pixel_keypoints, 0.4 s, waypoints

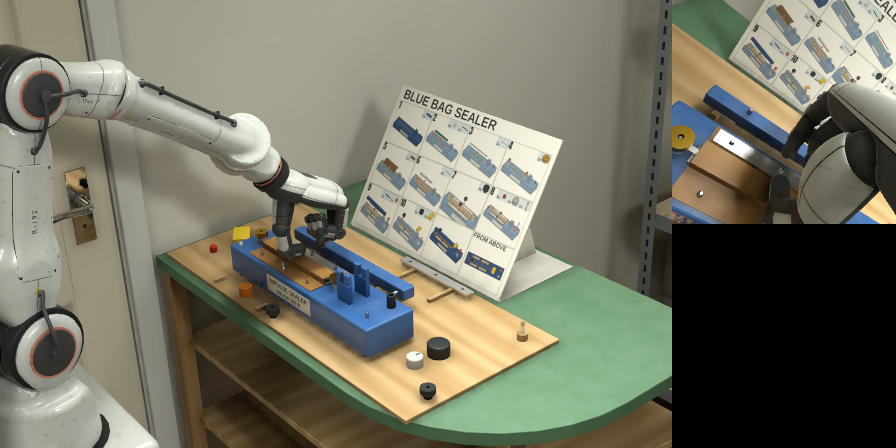R -41 51 1893, 7 89 46, 80 -33 50, 12, tips 24 42 155, 25 89 157, 9 62 96, -14 58 85, -31 57 76. Base. Camera 960, -5 -90 -44

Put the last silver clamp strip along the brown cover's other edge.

R470447499467542498484531500t500499500i500501499m500499509r500500505l501498504 B500500500
